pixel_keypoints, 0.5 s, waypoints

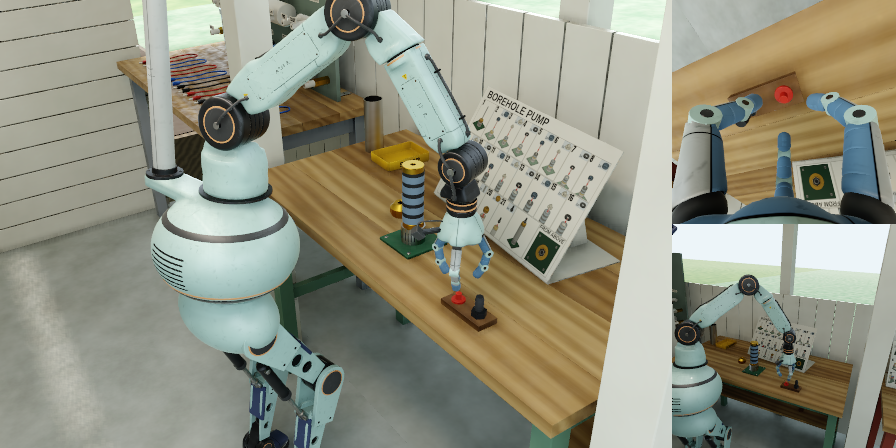R 255 105 1430, 6 87 49, 33 -48 81, 58, tips 0 -36 147, 32 19 146, -32 19 147. Base. Camera 880, -6 -87 -49

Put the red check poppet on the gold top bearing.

R623525514619607523623589505t500517500i486491500m515491500
